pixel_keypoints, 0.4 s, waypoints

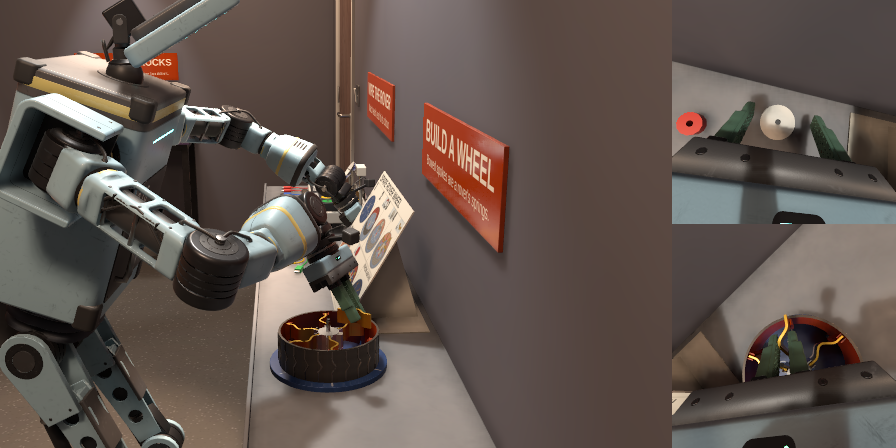R 37 166 1356, 48 88 1, -44 25 -86, 13. L 112 39 2052, 61 75 24, 8 24 -97, 78. Camera 630, 0 -96 -27

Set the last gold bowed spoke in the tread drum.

R488552500520633497516638505 L513471500
